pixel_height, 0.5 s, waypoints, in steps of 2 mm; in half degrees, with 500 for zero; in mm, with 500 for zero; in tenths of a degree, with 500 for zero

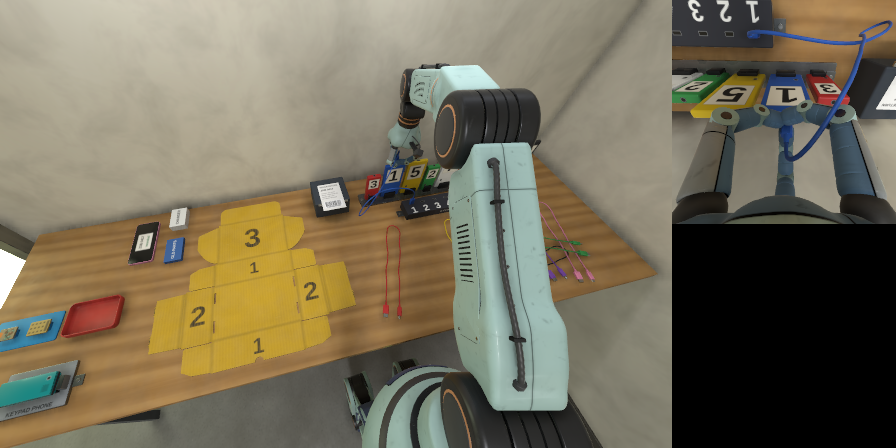R 200 566 645, 0 100 2, -96 -1 27, 3, tips 0 -7 132, 9 -1 131, -9 8 132. Base. Camera 1509, 0 81 58, 100 0 0

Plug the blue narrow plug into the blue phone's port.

R396162473506508498498t500508495i487498493m510491492
